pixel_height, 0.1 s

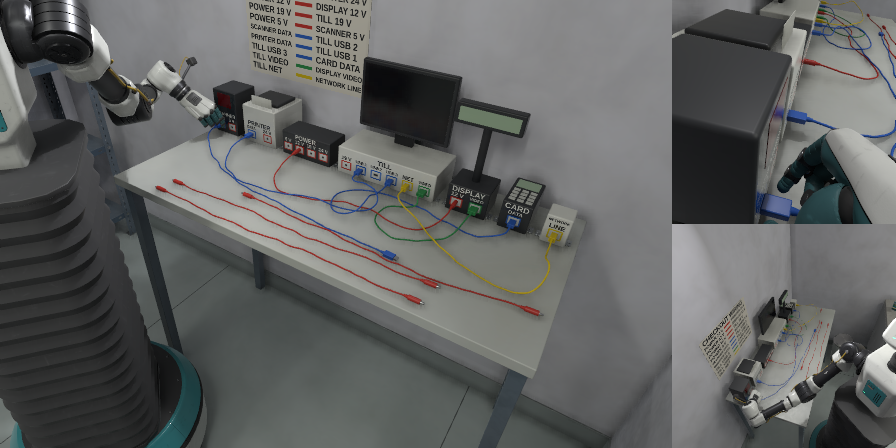R -381 656 1464, 30 88 37, 79 -1 -62, 15, tips 15 26 124, 15 68 125, 6 43 68, -10 41 62, -21 40 56. Base. Camera 695, 2 59 81, 100 -3 0

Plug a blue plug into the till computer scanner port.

R217122040500500500498t500500500i500500500m500499504r500500502l500500502 B500500500
